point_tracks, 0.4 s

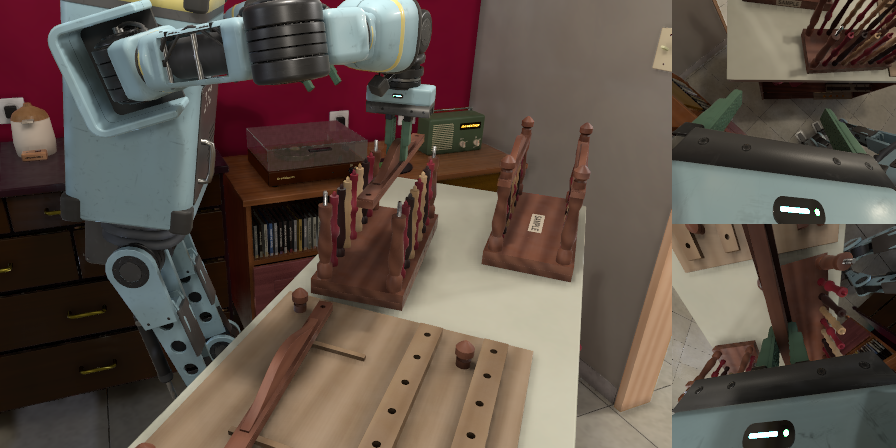R 109 -128 1002, -2 91 42, -94 -16 29, 13. L -35 -382 1509, 51 86 -2, -59 33 -74, 110. Base. Camera 585, 2 -91 -42
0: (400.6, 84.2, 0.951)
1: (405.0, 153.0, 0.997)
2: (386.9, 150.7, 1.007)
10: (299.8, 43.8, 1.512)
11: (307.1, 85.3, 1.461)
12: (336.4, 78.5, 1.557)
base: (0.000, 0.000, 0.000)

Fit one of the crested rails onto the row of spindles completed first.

0: (420.9, 70.9, 1.025)
1: (421.1, 135.1, 1.072)
2: (410.7, 134.0, 1.078)
10: (299.9, 43.8, 1.512)
11: (307.2, 85.2, 1.461)
12: (336.4, 78.4, 1.557)
